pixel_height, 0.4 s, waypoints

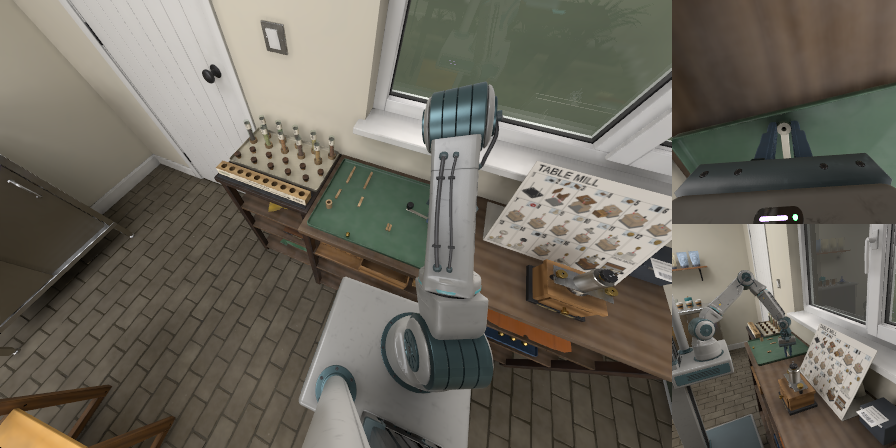R 367 736 453, 0 100 1, -54 0 -84, 20. Base. Camera 755, 0 87 50, 100 0 0

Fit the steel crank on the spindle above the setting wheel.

R431216027500500500480 B500500500
